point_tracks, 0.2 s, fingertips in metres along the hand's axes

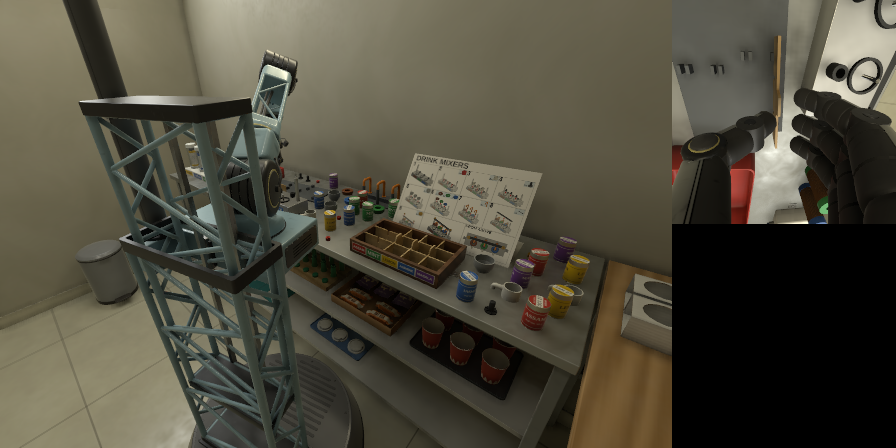R -327 -276 1538, -7 94 32, -56 23 -80, 16, tips 0 -21 176, 30 19 178, 0 19 178, -30 19 178. Base. Camera 1367, -3 -89 -46
0: (270.7, 144.3, 1.499)
1: (273.2, 168.3, 1.552)
2: (268.0, 169.0, 1.523)
3 thumb: (0.000, -0.021, 0.176)
4 index: (0.030, 0.019, 0.178)
5 middle: (0.000, 0.019, 0.178)
6 ring: (-0.030, 0.019, 0.178)
base: (0.000, 0.000, 0.000)

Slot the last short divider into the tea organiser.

0: (271.3, 149.2, 1.509)
1: (273.8, 172.9, 1.562)
2: (268.6, 173.6, 1.533)
